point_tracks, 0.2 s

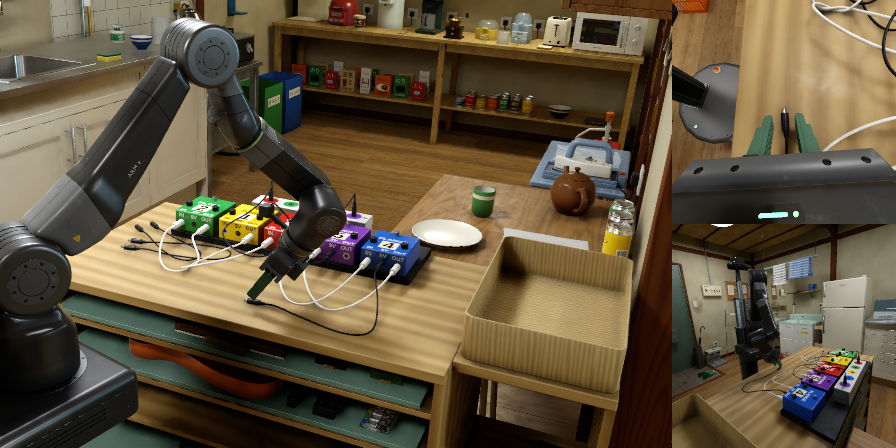R -156 129 1501, -59 67 44, 29 -34 90, 28. Base. Camera 720, 5 -93 -37
0: (290.8, 248.0, 1.448)
1: (252.1, 292.7, 1.480)
2: (261.2, 282.7, 1.523)
base: (0.000, 0.000, 0.000)

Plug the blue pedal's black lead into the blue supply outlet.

0: (290.9, 255.7, 1.453)
1: (252.4, 299.8, 1.486)
2: (261.7, 289.6, 1.529)
